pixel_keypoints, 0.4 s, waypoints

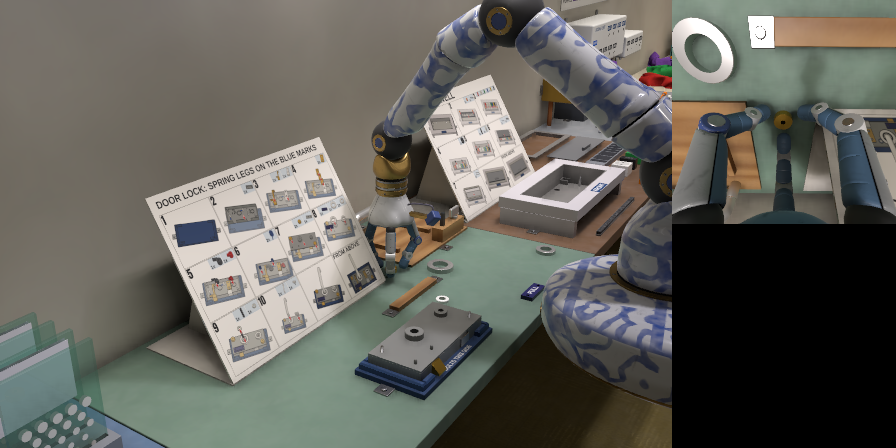R 107 79 1415, 2 93 36, -91 17 -38, 36, tips 0 -26 146, 22 13 146, -22 13 146. Base. Camera 1426, -2 -93 -36

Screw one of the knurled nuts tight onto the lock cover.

R554475500564557499543564502t500504500i496498500m504498500 B500500500
